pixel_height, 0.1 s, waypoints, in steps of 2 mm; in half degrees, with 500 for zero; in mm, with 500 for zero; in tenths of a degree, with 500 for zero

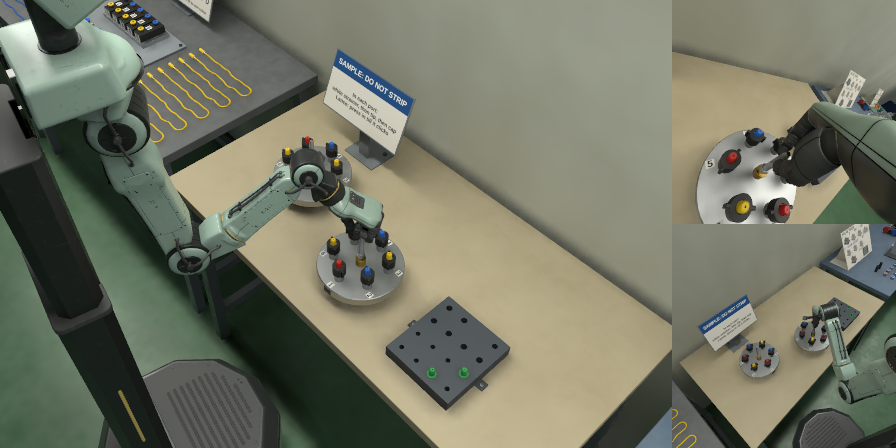R 59 1292 1088, 0 100 0, 99 0 -12, 0, tips 20 43 148, 22 69 149, 8 53 76, -13 51 68. Base. Camera 2328, 0 75 66, 100 0 0

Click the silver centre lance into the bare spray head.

R361235517500500500501t501511496i502490496m500500500r500499501 B500500500
